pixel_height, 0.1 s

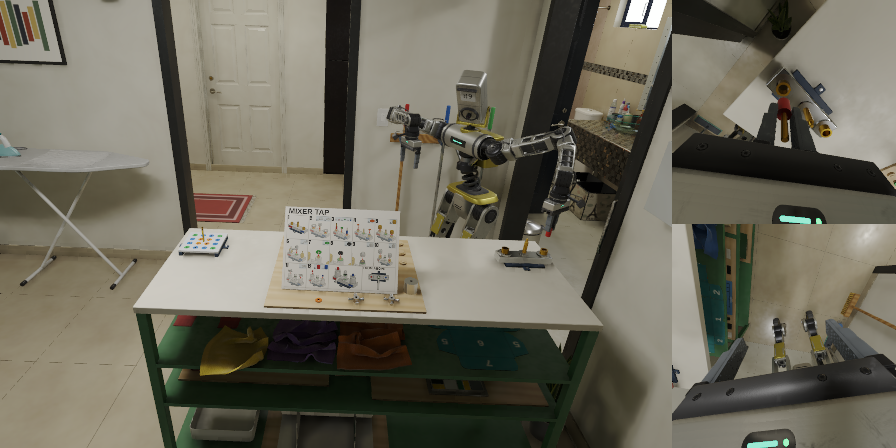R 382 664 2060, 0 100 0, -41 0 91, 110. L 888 761 1566, 0 100 0, -85 0 -53, 19. Base. Camera 927, 1 44 90, 100 -3 0

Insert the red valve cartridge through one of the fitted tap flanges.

R408161264 L549228159500500500492 B500500500
